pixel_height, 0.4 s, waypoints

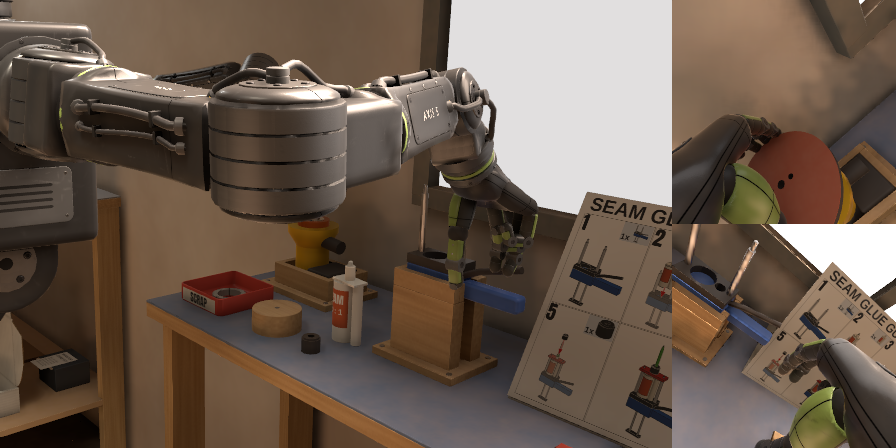R 177 260 863, 0 100 1, 73 -1 68, 70, tips 15 4 125, 24 89 125, 6 90 126, -10 40 66, -22 39 60. L -27 267 1377, 3 100 3, -83 4 -56, 96, tips 15 22 118, 21 -111 121, 4 -112 122, -13 -109 121, -28 -103 103. Base. Camera 465, 1 24 97, 100 -4 0

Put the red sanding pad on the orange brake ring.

R479269205500500500501t500500500i500501500m500501500r500500499l500500500 L315190187501500500500t499494501i499505502m500507501r501504501l500498500 B500500500
